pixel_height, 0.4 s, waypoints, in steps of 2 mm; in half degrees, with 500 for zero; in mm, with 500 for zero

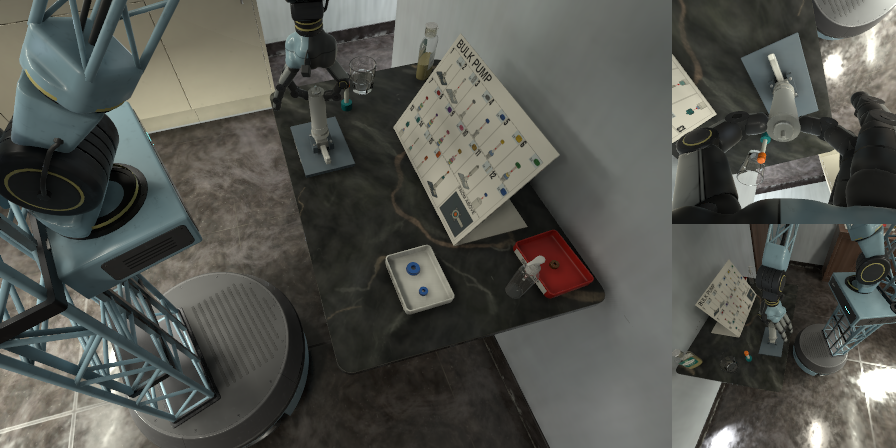R -76 630 796, 0 100 -1, -99 0 14, 34, tips 0 -30 157, 30 95 176, 0 27 160, -30 98 175. Camera 1551, -3 83 55, 100 4 0

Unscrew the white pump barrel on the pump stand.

R316097461500414501485t500516493m500474487r500500500
